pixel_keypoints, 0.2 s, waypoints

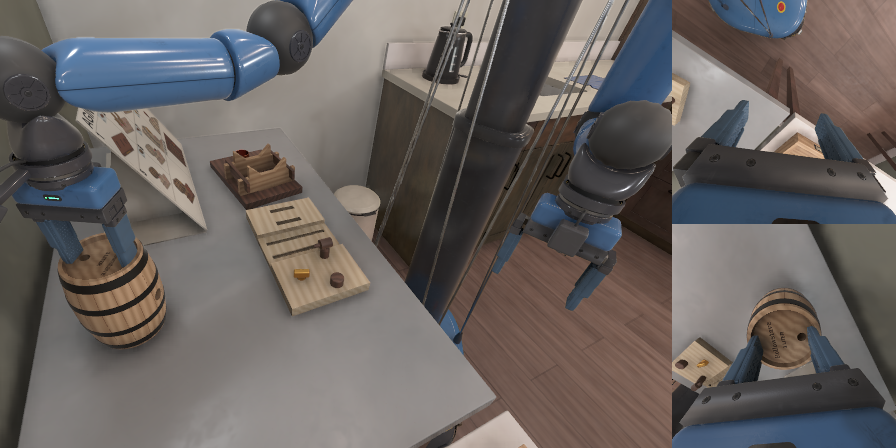R -319 38 461, -9 77 63, -100 -7 -5, 64. L 296 84 507, -16 82 55, 80 43 -42, 94. Base. Camera 515, 9 -77 -63

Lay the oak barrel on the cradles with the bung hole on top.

R225418489306539491220529488 L741481501 B500500500
